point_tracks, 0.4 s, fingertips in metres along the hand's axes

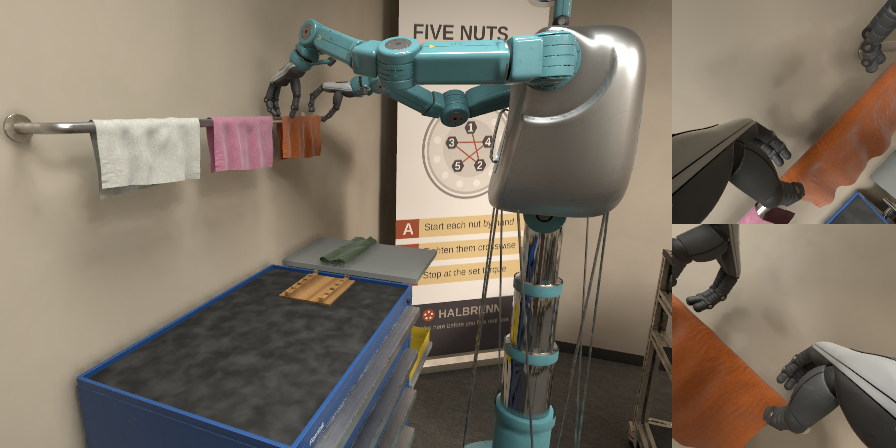R -56 -355 1409, -53 75 40, -77 -62 14, 36, tips 15 21 124, 21 72 125, 4 73 125. L -145 -314 1239, -5 96 28, 88 18 -45, 36, tips 15 -21 124, 21 -72 125, 4 -72 125. Base. Camera 1439, -1 -97 -24
0: (337.6, 79.1, 1.361)
1: (324.4, 117.2, 1.405)
2: (311.0, 106.9, 1.413)
3 thumb: (0.015, 0.021, 0.124)
4 index: (0.021, 0.072, 0.125)
5 middle: (0.004, 0.073, 0.125)
10: (284.2, 66.3, 1.206)
11: (291.6, 112.0, 1.227)
12: (275.3, 110.8, 1.252)
13 thumb: (0.015, -0.021, 0.124)
14 index: (0.021, -0.072, 0.125)
15 middle: (0.004, -0.072, 0.125)
base: (0.000, 0.000, 0.000)

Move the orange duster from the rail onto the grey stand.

0: (335.3, 82.8, 1.366)
1: (322.1, 120.7, 1.410)
2: (308.7, 110.4, 1.418)
3 thumb: (0.015, 0.022, 0.124)
4 index: (0.021, 0.071, 0.125)
10: (283.8, 71.3, 1.210)
11: (291.5, 116.8, 1.230)
12: (275.2, 115.6, 1.255)
13 thumb: (0.015, -0.021, 0.125)
